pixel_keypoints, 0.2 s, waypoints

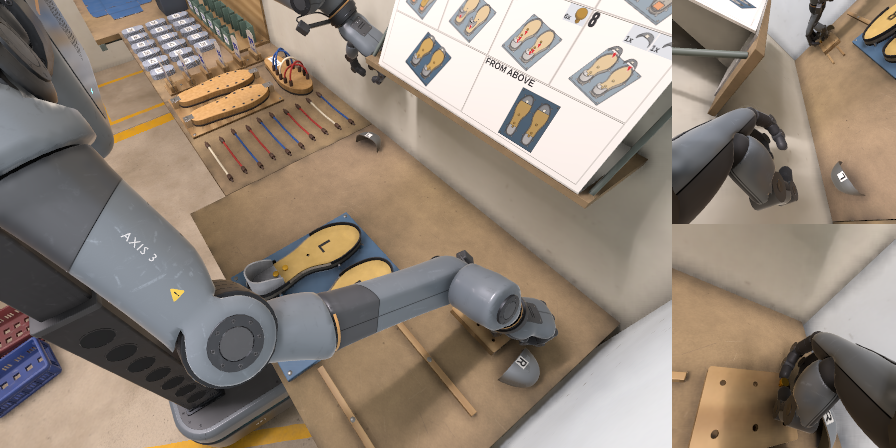R 325 196 659, 7 60 80, 100 -9 -2, 2, tips 17 32 107, 25 58 109, 6 44 75, -13 41 66. L 83 -351 854, 21 46 86, -79 -43 43, 12, tips 17 -26 107, 26 -66 109, 6 -44 75, -13 -40 66. Base. Camera 1529, -6 -60 -79

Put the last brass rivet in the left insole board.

R698615501668657501677655501t501502499i500498499m500500498r500500497 L526211500527277502540284498t500500500i500500500m500500500r500500500 B500500500
